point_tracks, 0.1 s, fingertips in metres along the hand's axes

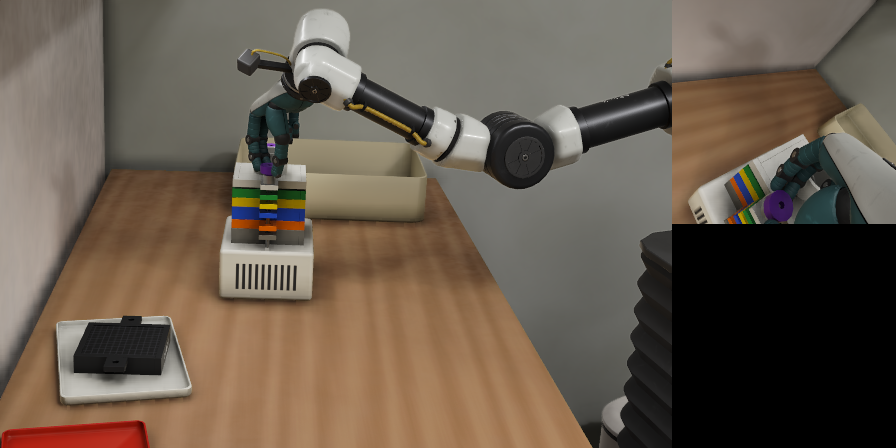R -97 -87 1646, -5 95 29, -52 -28 81, 25, tips 15 27 124, 24 66 126, 7 67 126, -10 40 66, -21 39 60. Base. Camera 623, 5 -95 -30
0: (271.8, 83.0, 1.611)
1: (276.1, 167.5, 1.628)
2: (261.6, 160.3, 1.664)
3 thumb: (0.015, 0.027, 0.124)
4 index: (0.024, 0.066, 0.126)
5 middle: (0.007, 0.067, 0.126)
6 ring: (-0.010, 0.040, 0.066)
7 little: (-0.021, 0.039, 0.060)
base: (0.000, 0.000, 0.000)

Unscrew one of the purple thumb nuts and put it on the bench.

0: (272.1, 82.6, 1.610)
1: (276.1, 166.6, 1.630)
2: (262.9, 160.2, 1.661)
3 thumb: (0.015, 0.030, 0.125)
4 index: (0.024, 0.062, 0.126)
5 middle: (0.007, 0.065, 0.125)
